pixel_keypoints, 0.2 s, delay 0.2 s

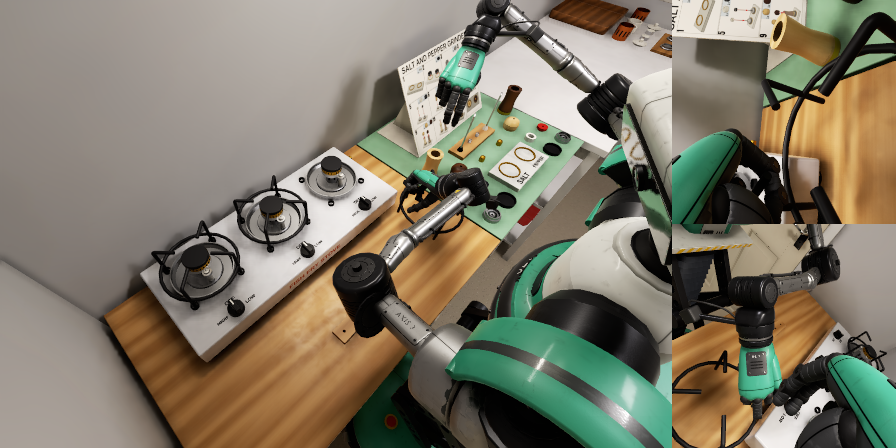R 284 -263 787, -2 59 81, -50 69 -52, 41, tips 15 19 125, 24 75 126, 7 75 126, -10 41 66, -21 39 59. L 201 -59 893, -51 51 70, 0 81 -59, 11, tips 14 -24 124, 18 -30 84, 6 -69 126, -10 -40 65, -21 -39 59. Base. Camera 790, 2 -59 -81

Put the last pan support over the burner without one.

R635261499622323501613345497t500500500i500499500m500500500r500500500l500500499 L606390431573442440572433436t500500500i499502498m500500500r500500501l500500500 B500500500
